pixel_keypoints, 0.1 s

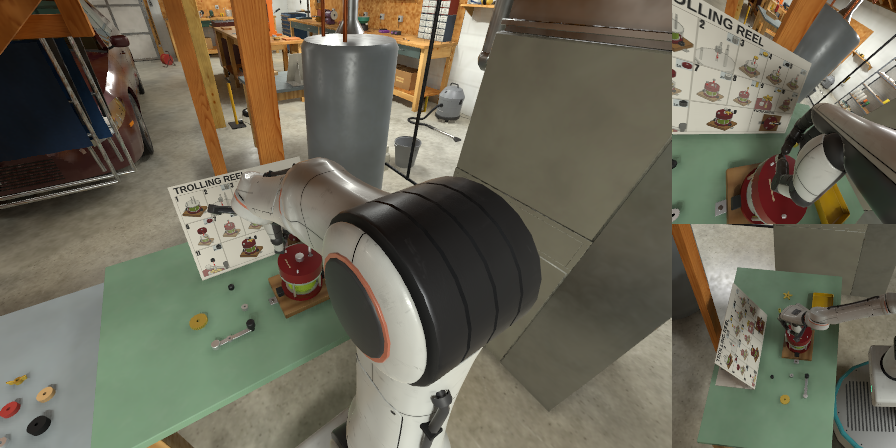R -140 52 807, 1 74 67, 16 -66 73, 2, tips 25 49 155, 26 81 157, 9 64 89, -14 61 80, -31 59 73. Base. Camera 722, 0 -77 -63

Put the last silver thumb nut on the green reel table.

R440465474445520480446515473t500505498i501495497m500500500r500500500l501500501 B500500500
